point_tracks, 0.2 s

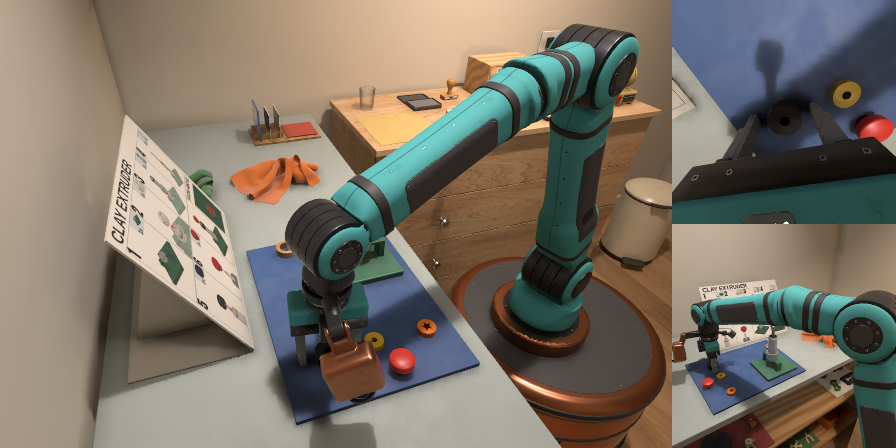R -13 201 676, 0 81 58, 99 -9 14, 69. Camera 578, 1 -82 -58
0: (326.2, 296.5, 0.606)
1: (298.5, 355.0, 0.670)
2: (354.8, 347.3, 0.682)

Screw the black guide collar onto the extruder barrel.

0: (326.3, 296.3, 0.606)
1: (311.3, 353.1, 0.672)
2: (342.4, 348.9, 0.679)
